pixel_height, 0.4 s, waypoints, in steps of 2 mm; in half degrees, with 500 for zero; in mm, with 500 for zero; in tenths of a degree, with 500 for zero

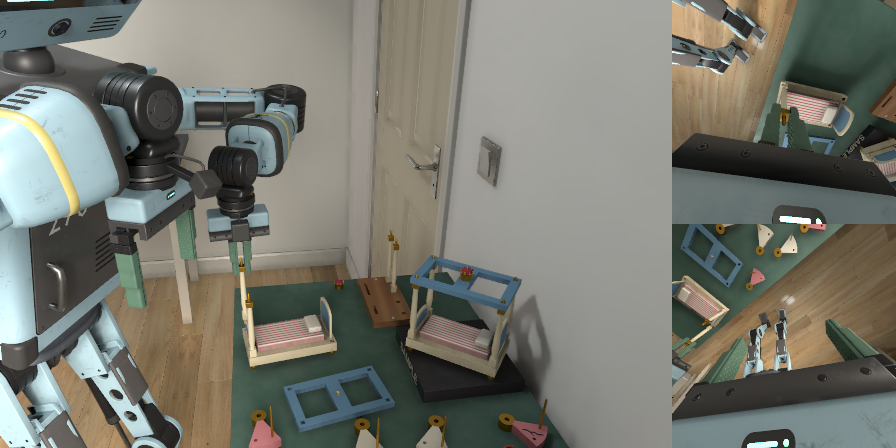R -213 336 568, 0 100 -1, -24 -1 -97, 110. L -182 515 894, 0 100 0, 96 0 29, 12. Base. Camera 1496, 0 43 90, 100 -1 0

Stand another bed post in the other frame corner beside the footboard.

R163271580 L241273484500499500495 B500500500
